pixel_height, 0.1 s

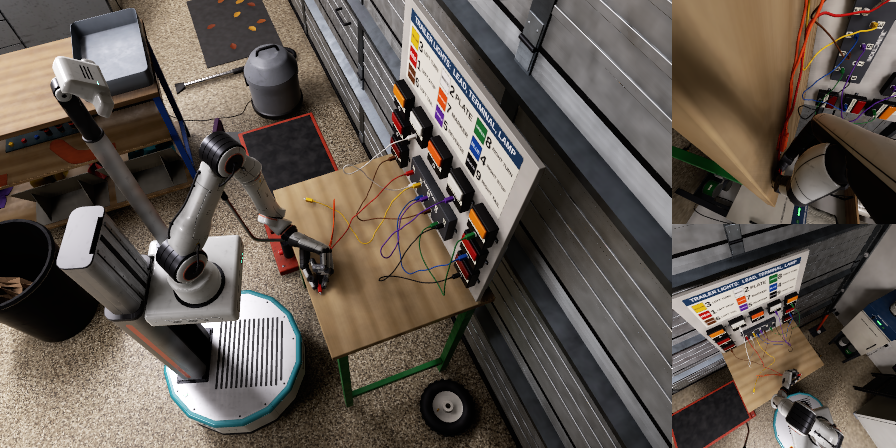R -144 1548 727, 10 50 -86, 99 1 11, 0, tips 21 51 177, 22 81 179, 9 62 105, -14 57 93, -30 55 84. Base. Camera 1564, -5 85 53, 100 5 0

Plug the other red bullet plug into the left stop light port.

R318283015500500500500t502522492i504478491m500500495r500500497l501501496 B500500500
